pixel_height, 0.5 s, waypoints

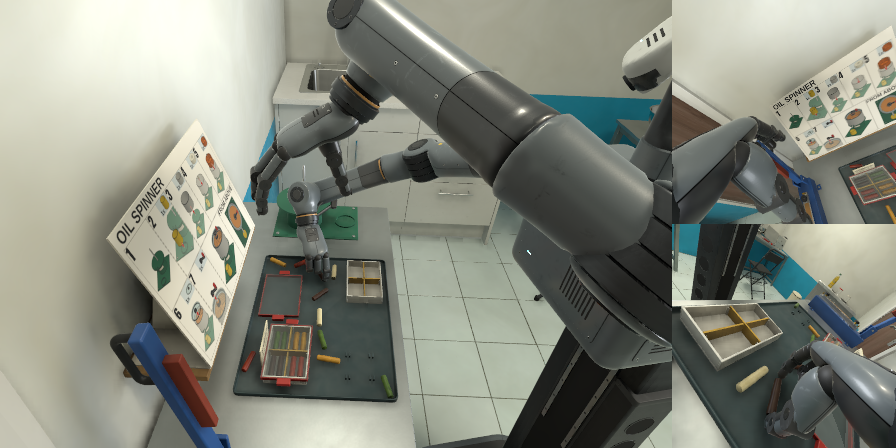R -24 832 911, 1 100 -2, 28 -3 -96, 33, tips 17 11 124, 26 79 125, 6 44 73, -13 40 65. L -35 322 516, 0 100 0, 98 0 18, 96, tips 17 13 122, 29 -106 123, 6 -107 125, -18 -107 121. Camera 859, 2 59 81, 100 -3 0

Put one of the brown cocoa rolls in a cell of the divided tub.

R327267051500515500498t501502500i500499500m500500501r500500501
